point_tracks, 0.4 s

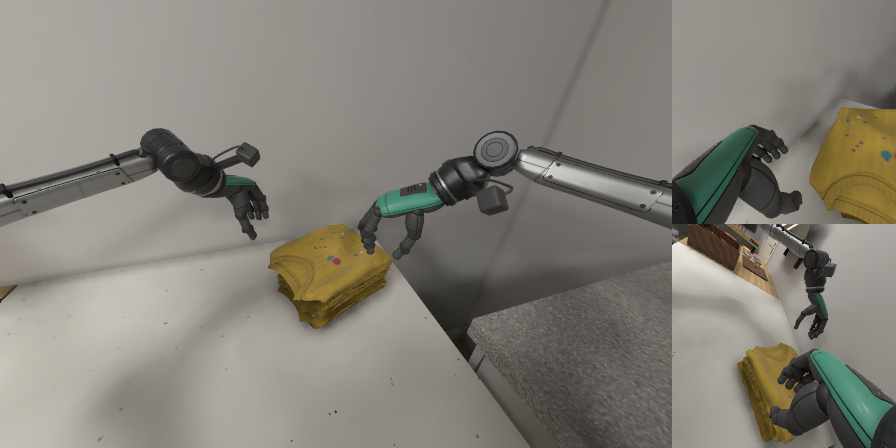R 87 45 457, -15 82 56, -96 -26 12, 32, tips 14 23 124, 21 70 126, 4 71 126, -13 71 122, -28 73 109. L -169 -2 546, 21 80 55, -6 58 -81, 56, tips 15 -11 124, 21 -82 125, 4 -82 125, -13 -83 122, -28 -86 110. Base. Head -2 22. Camera 1271, 1 -85 -53
0: (403.5, 188.8, 0.390)
1: (397.6, 252.2, 0.454)
2: (369.2, 244.3, 0.460)
3: (0.014, 0.023, 0.124)
4: (0.021, 0.070, 0.126)
5: (0.004, 0.071, 0.126)
6: (-0.013, 0.071, 0.122)
7: (-0.028, 0.073, 0.109)
10: (231.9, 170.8, 0.479)
11: (250.7, 232.7, 0.515)
12: (261.6, 212.4, 0.577)
13: (0.015, -0.011, 0.124)
14: (0.021, -0.082, 0.125)
15: (0.004, -0.082, 0.125)
16: (-0.013, -0.083, 0.122)
17: (-0.028, -0.086, 0.110)
base: (0.000, 0.000, 0.000)
head: (-0.034, 0.385)

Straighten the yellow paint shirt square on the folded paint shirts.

0: (406.7, 190.5, 0.388)
1: (399.3, 253.7, 0.453)
2: (370.9, 245.6, 0.458)
3: (0.015, 0.023, 0.124)
10: (246.5, 170.3, 0.487)
11: (267.4, 232.0, 0.515)
12: (270.1, 213.1, 0.585)
13: (0.015, -0.008, 0.124)
14: (0.021, -0.085, 0.125)
15: (0.004, -0.085, 0.125)
16: (-0.013, -0.086, 0.122)
17: (-0.027, -0.088, 0.110)
